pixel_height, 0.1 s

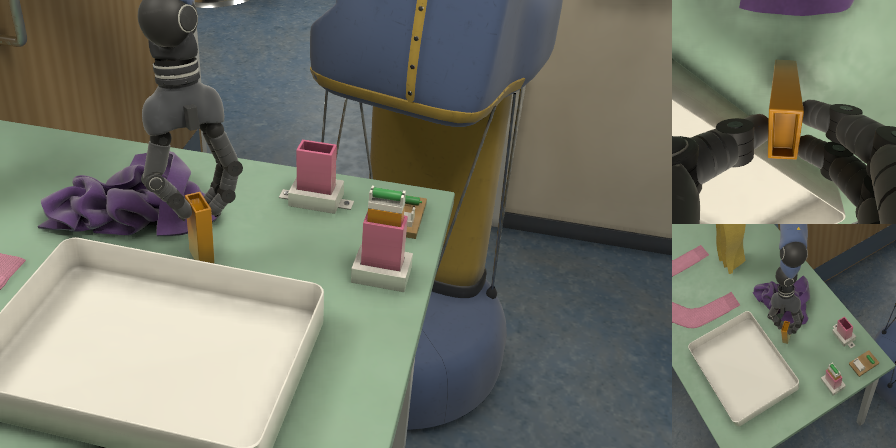R -184 698 989, 10 97 -21, 90 0 45, 19, tips 0 -21 176, 15 20 178, -15 20 178. Camera 803, 1 60 80, 100 -2 0

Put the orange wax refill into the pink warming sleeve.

R195186132500494501485t500514495i500488496m500490496
